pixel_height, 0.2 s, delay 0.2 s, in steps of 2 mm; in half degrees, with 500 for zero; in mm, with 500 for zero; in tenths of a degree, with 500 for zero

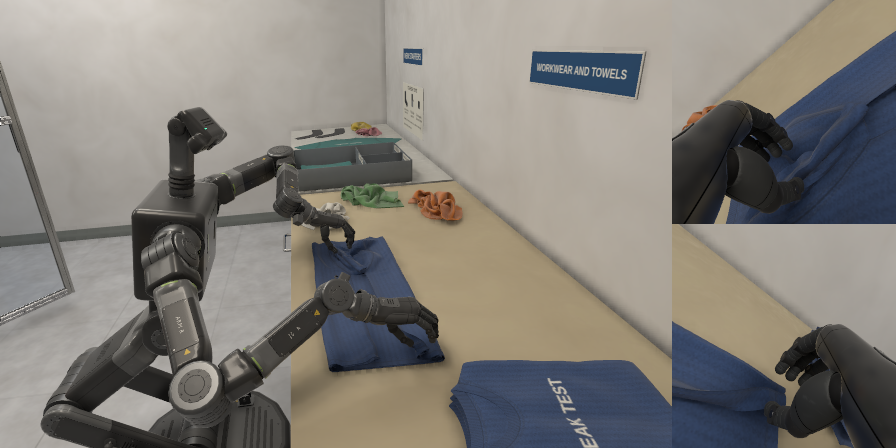R 144 607 818, 45 89 3, 89 -45 6, 32, tips 15 23 124, 21 70 125, 4 70 126, -13 70 122, -28 72 109. L -19 596 1282, 28 96 4, -95 28 -11, 32, tips 15 -23 124, 21 -70 125, 4 -70 126, -12 -70 121, -28 -72 109. Base. Camera 1458, -2 37 93, 100 6 0

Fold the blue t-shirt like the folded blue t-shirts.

R420326434498498528500t500500500i500500500m500500500r500500500l500500500 L346239441498500518499t500500501i499500500m500500500r500500500l499500501 B500500500
